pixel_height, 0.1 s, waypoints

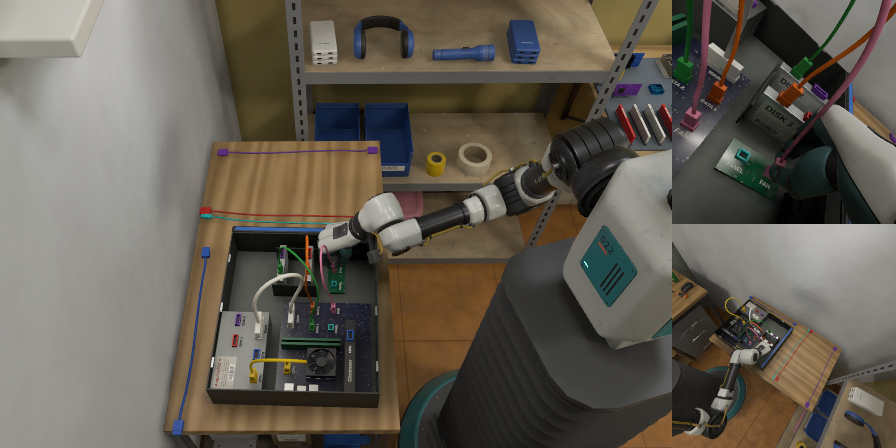R -8 1166 738, -3 100 0, -100 -3 2, 0, tips 16 38 124, 16 56 126, 7 45 63, -10 43 56, -22 42 51. Base. Camera 1215, 0 81 59, 100 0 0

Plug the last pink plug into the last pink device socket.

R333262045500500499500t501517494i503483493m500500500r499500499l500500500 B500500500
